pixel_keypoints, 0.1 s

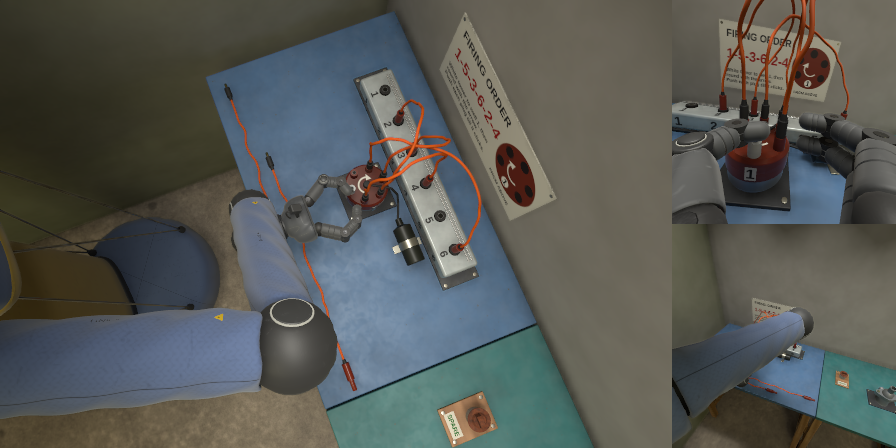R 46 -56 1019, 94 -34 9, 35 90 -26, 32, tips 0 -28 159, 15 27 160, -15 27 160. Base. Camera 1121, 0 -18 -98

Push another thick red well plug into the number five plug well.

R466491494511451491518478499t500500500i500500500m500500500
